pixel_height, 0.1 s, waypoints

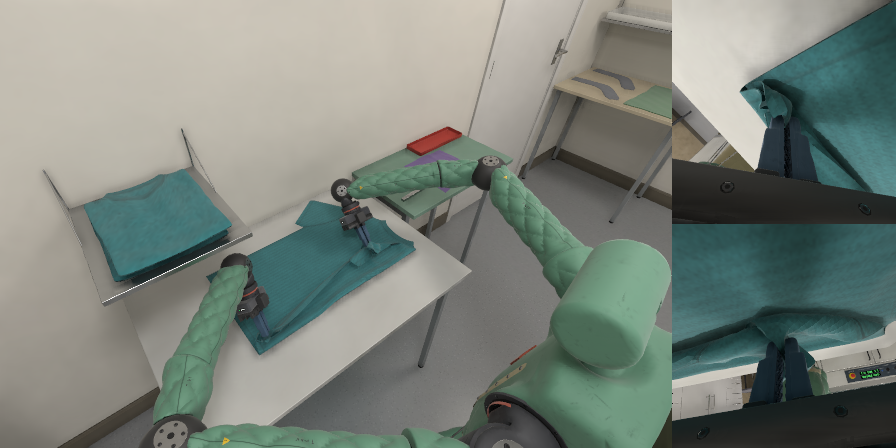R 113 946 945, 43 71 -56, 80 0 60, 5. L -209 958 588, 35 82 -46, 21 41 89, 3. Base. Camera 990, 0 67 74, 100 0 0

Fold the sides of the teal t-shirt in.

R376241083500500500502 L267332041500499501497 B500500500
